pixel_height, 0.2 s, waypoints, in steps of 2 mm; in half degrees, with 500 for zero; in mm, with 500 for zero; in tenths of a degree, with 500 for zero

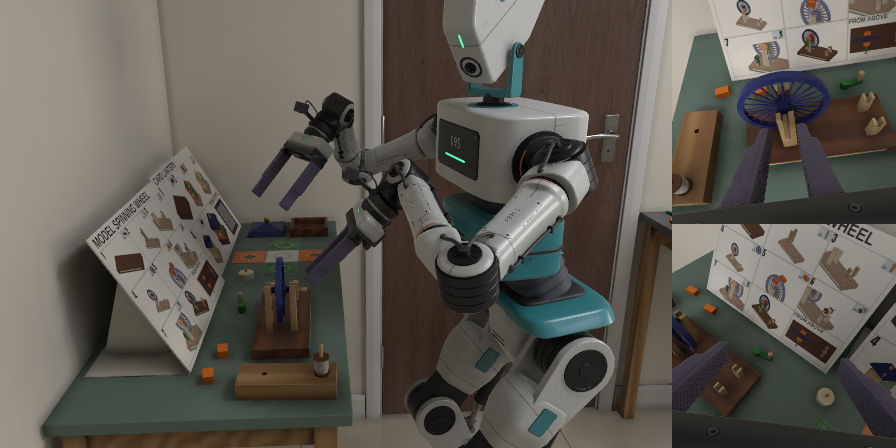R -154 361 1325, -60 71 -38, -54 0 84, 128. L -54 453 1088, -71 71 -3, -4 0 100, 30. Base. Camera 1354, -1 31 95, 100 2 0

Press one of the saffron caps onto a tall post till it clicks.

R271196497 L290251481500501500510 B500500500
